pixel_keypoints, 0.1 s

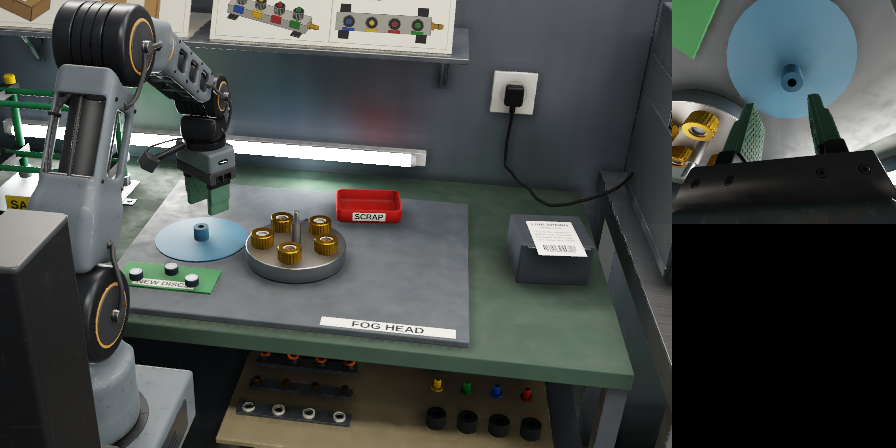R -218 -41 1371, -2 88 47, -70 -35 62, 47. Base. Camera 698, 3 -88 -47

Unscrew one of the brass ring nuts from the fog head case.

R382365499389477493382451504 B500500500
